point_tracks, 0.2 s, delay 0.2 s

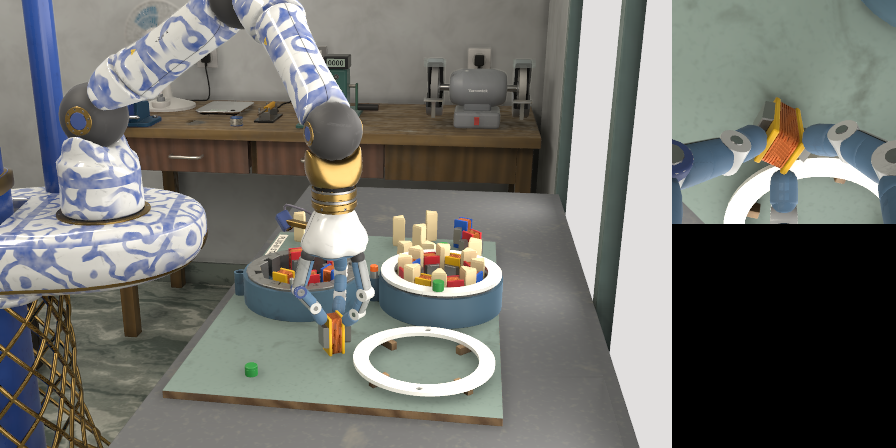R 0 121 1104, 1 95 31, 93 -12 34, 26, tips 0 -20 146, 19 11 146, -18 10 146. Base. Camera 528, -1 -95 -31
0: (333.6, 228.0, 1.067)
1: (319.1, 313.9, 1.096)
2: (350.3, 308.5, 1.112)
3: (0.000, -0.020, 0.146)
4: (0.019, 0.011, 0.146)
5: (-0.018, 0.010, 0.146)
base: (0.000, 0.000, 0.000)

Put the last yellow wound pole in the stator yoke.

0: (333.0, 210.9, 1.064)
1: (323.6, 296.6, 1.096)
2: (344.7, 293.0, 1.107)
3: (0.000, -0.012, 0.143)
4: (0.007, 0.005, 0.141)
5: (-0.007, 0.005, 0.141)
